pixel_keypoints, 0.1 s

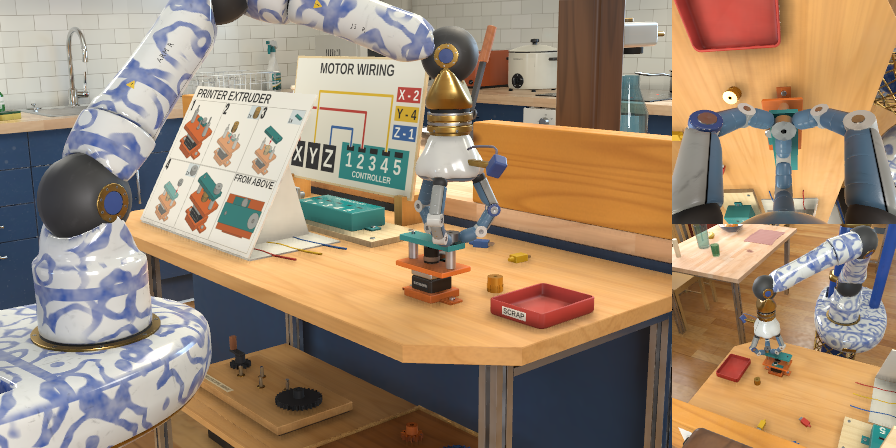R 155 25 1197, 3 98 22, -100 4 -6, 22, tips 0 -20 133, 16 9 133, -15 8 133. Base. Camera 375, -3 -98 -22

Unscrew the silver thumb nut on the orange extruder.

R613396499620525502605528496t500508496i491495493m508496493 B500500500
